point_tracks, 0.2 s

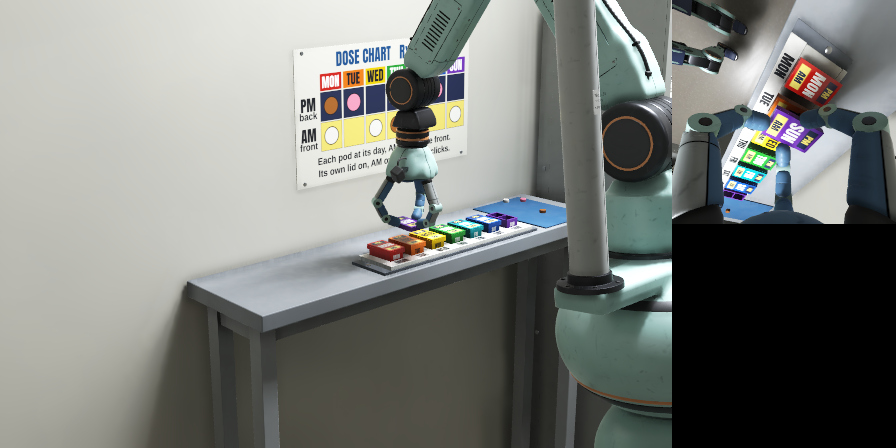R 138 2 1797, 1 96 28, -64 -21 74, 38, tips 0 -25 132, 25 13 132, -25 13 133. Base. Camera 1416, -2 -96 -28
0: (411.1, 159.9, 1.764)
1: (421.3, 227.4, 1.775)
2: (399.3, 220.7, 1.818)
3: (0.000, -0.025, 0.132)
4: (0.025, 0.013, 0.132)
5: (-0.025, 0.013, 0.133)
base: (0.000, 0.000, 0.000)

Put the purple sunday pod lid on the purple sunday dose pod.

0: (432.2, 155.0, 1.797)
1: (439.6, 220.3, 1.815)
2: (423.2, 215.6, 1.847)
3: (0.000, -0.023, 0.131)
4: (0.020, 0.013, 0.130)
5: (-0.019, 0.012, 0.130)
